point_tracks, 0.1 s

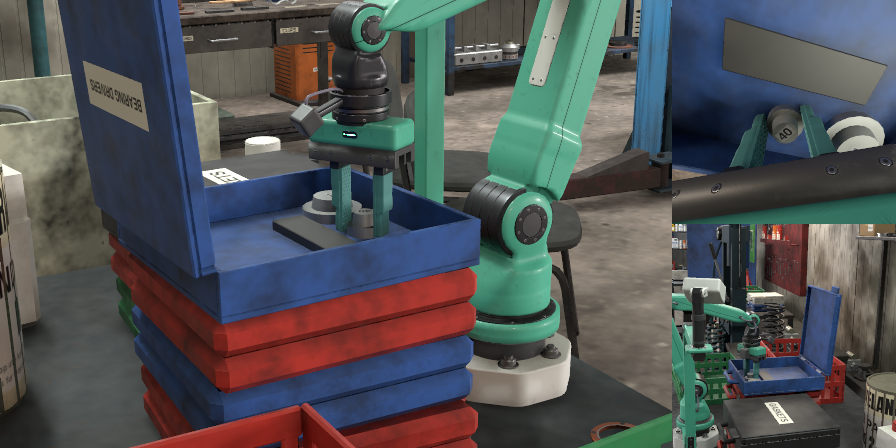R 30 -2 1189, 2 95 30, -85 -14 50, 38. Camera 601, -2 -95 -30
0: (359.9, 117.4, 1.153)
1: (383.6, 224.9, 1.174)
2: (339.3, 217.7, 1.203)

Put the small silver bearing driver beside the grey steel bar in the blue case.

0: (359.9, 118.3, 1.153)
1: (399.3, 228.2, 1.164)
2: (324.7, 216.2, 1.214)
